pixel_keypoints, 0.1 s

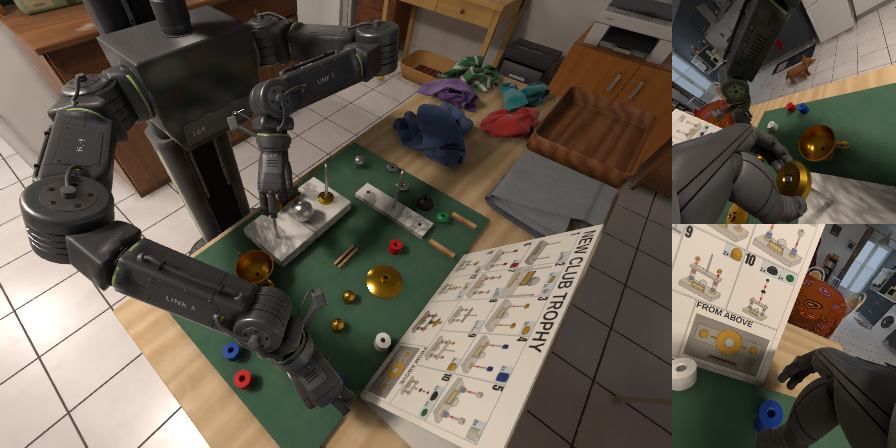R -1 272 543, 21 46 86, 55 67 -49, 54, tips 12 6 105, 20 73 106, 5 73 105, -8 34 55, -18 33 50. L -134 -42 644, -6 60 80, -6 -80 60, 33, tips 12 -15 104, 20 -61 105, 5 -61 105, -9 -36 47, -18 -35 42. Base. Camera 657, 3 -61 -79

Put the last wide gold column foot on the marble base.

R481726500t500500500i500500500m500500500r500500500l500500500 L439417537437468520436489535t502484497i499508498m500506498r500500500l501501501 B500500500
